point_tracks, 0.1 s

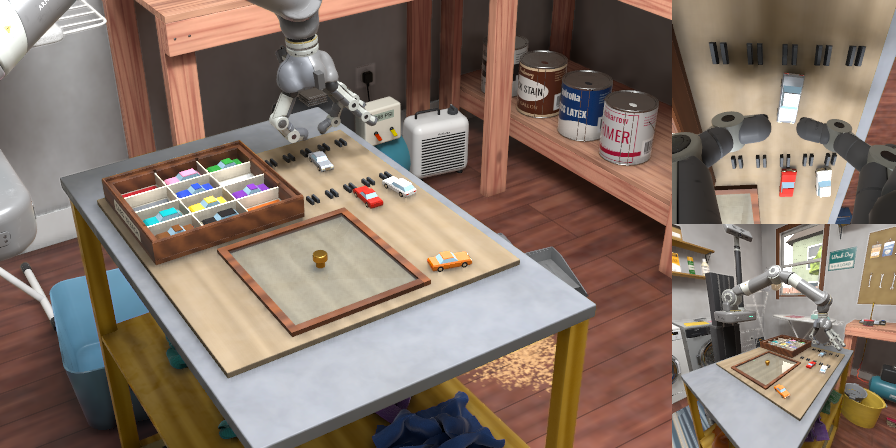R -44 -176 1875, 10 83 55, 87 -34 36, 23, tips 0 -24 158, 30 124 157, 0 22 160, -30 116 165. Base. Camera 914, -4 -85 -52
0: (305.4, 76.9, 1.809)
1: (302.7, 136.3, 1.867)
2: (321.9, 129.7, 1.882)
3: (0.000, -0.024, 0.158)
4: (0.030, 0.124, 0.157)
5: (0.000, 0.022, 0.160)
6: (-0.030, 0.116, 0.165)
base: (0.000, 0.000, 0.000)

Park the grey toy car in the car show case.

0: (312.4, 84.9, 1.823)
1: (309.4, 143.3, 1.882)
2: (329.2, 137.4, 1.894)
5: (0.000, 0.021, 0.160)
6: (-0.030, 0.121, 0.159)
